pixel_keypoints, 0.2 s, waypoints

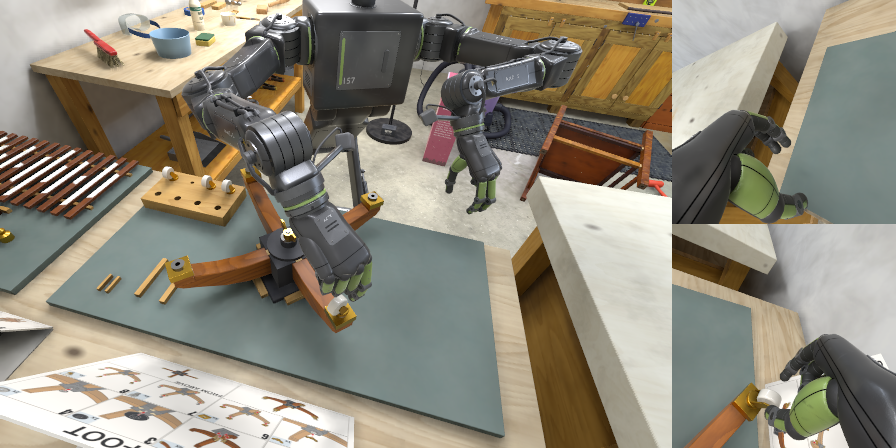R 7 90 474, -5 72 70, 72 51 -47, 19, tips 16 24 125, 15 72 126, 7 44 65, -10 42 58, -22 41 53. L 280 -59 700, -7 69 72, -51 -64 57, 56, tips 15 -12 125, 24 -82 125, 7 -83 125, -10 -40 66, -21 -39 59. Base. Camera 1385, 7 -69 -72

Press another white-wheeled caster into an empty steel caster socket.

R492467508479545508499569506t499497500i500499500m499500506r500499505l501499504 L645391500611444503638476497t500500500i500499500m500500500r500500500l500500499
